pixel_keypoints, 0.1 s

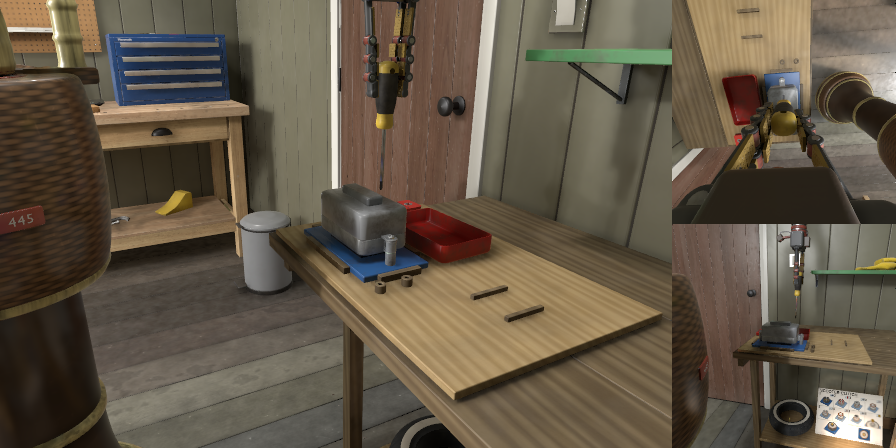R 76 -217 749, 0 94 34, -91 14 -40, 31. Base. Camera 377, 0 -94 -34

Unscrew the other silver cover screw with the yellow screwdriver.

R557171480568300468541300496 B500500500
